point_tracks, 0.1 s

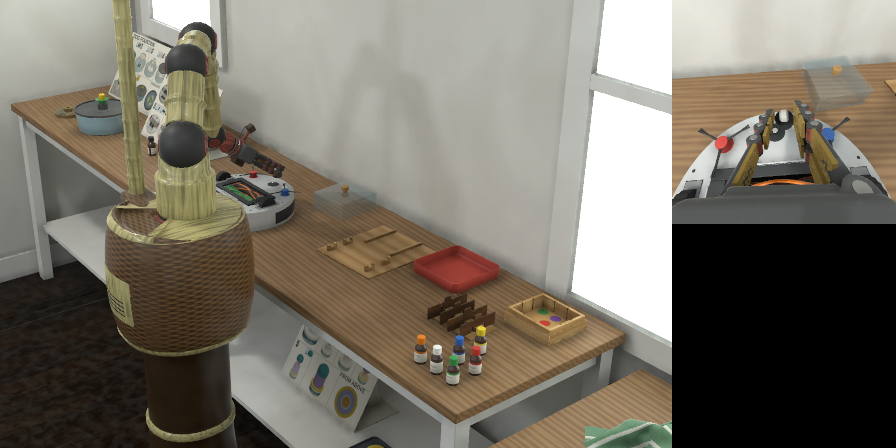R -208 -188 3404, 67 34 66, 56 35 -75, 30. Base. Camera 1400, 0 -91 -42
0: (247.4, 153.5, 3.325)
1: (269.5, 165.0, 3.423)
2: (277.1, 169.6, 3.385)
base: (0.000, 0.000, 0.000)

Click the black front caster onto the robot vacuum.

0: (244.6, 154.8, 3.338)
1: (266.6, 166.5, 3.435)
2: (272.9, 170.1, 3.406)
